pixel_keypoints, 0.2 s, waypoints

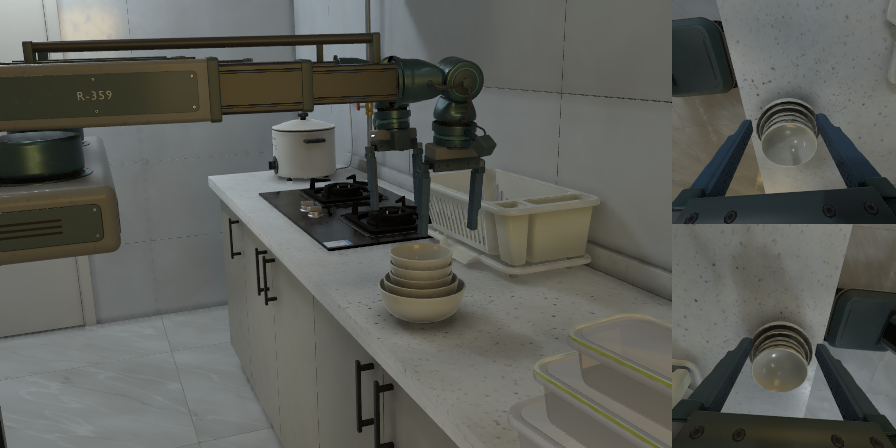R 185 2 1137, 0 94 34, -94 11 -32, 80. L 116 -43 1318, 6 99 14, 94 -11 32, 80. Camera 489, -3 -97 -25

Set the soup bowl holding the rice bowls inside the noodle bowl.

done
